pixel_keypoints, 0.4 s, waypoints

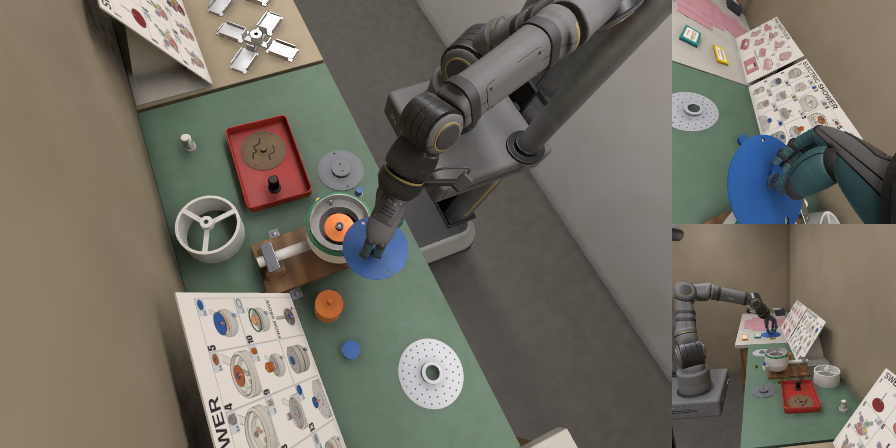R 67 33 631, -6 38 92, -52 78 -36, 8, tips 13 29 104, 20 49 105, 5 49 105. Base. Camera 804, 5 -38 -92

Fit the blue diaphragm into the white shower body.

R513436607510477587504490593t502516494i498491497m500492497 B500500500
